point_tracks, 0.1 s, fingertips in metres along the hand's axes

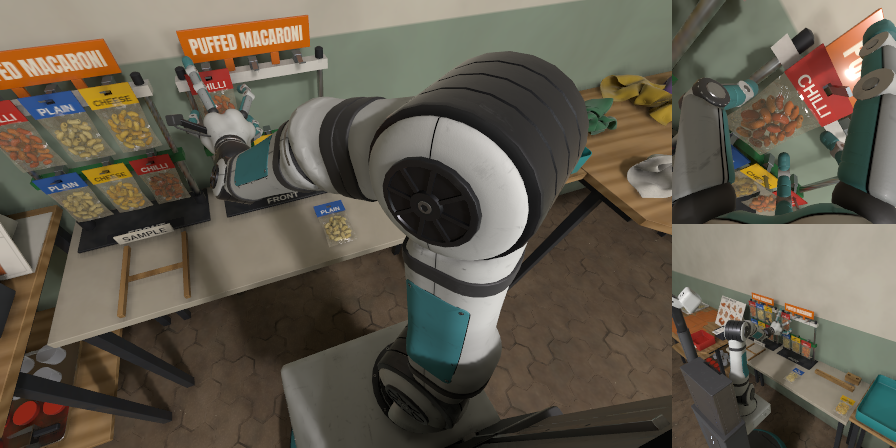R -248 -251 663, -33 -71 62, 95 -26 19, 101, tips 0 -59 147, 108 -35 133, 34 47 147, -34 47 147, -109 -35 132. Base. Camera 680, 0 -61 -79
0: (228.4, 138.3, 0.588)
1: (194.2, 114.3, 0.651)
2: (250.2, 103.9, 0.674)
3 thumb: (0.000, -0.059, 0.147)
4 index: (0.108, -0.035, 0.133)
5 middle: (0.034, 0.047, 0.147)
6 ring: (-0.034, 0.047, 0.147)
7 little: (-0.109, -0.035, 0.132)
base: (0.000, 0.000, 0.000)

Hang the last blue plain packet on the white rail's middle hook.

0: (228.2, 138.5, 0.588)
1: (194.0, 114.5, 0.650)
2: (250.1, 104.1, 0.674)
4 index: (0.112, -0.036, 0.129)
5 middle: (0.035, 0.047, 0.147)
6 ring: (-0.035, 0.047, 0.147)
7 little: (-0.112, -0.037, 0.130)
